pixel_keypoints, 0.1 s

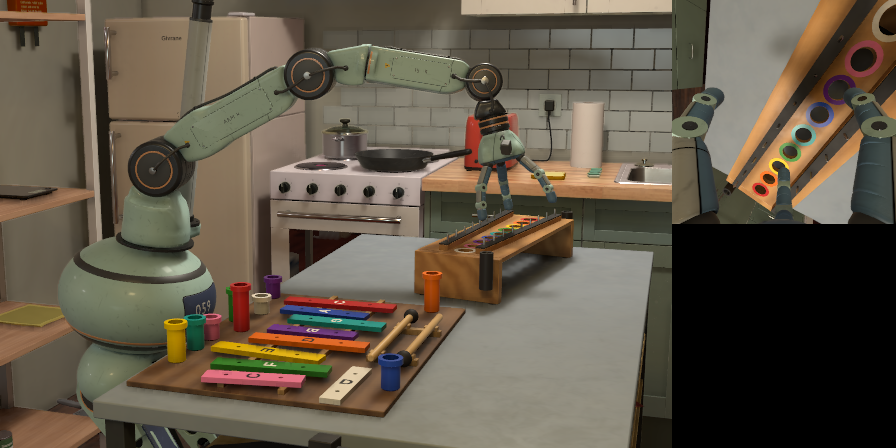R 356 -38 1976, 24 97 3, -82 19 53, 142, tips 0 -80 147, 69 40 146, -69 40 146. Base. Camera 483, -1 -98 -19

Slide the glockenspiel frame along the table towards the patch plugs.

R662384501714457501640483500t500500500i500501500m500501500 B500500500
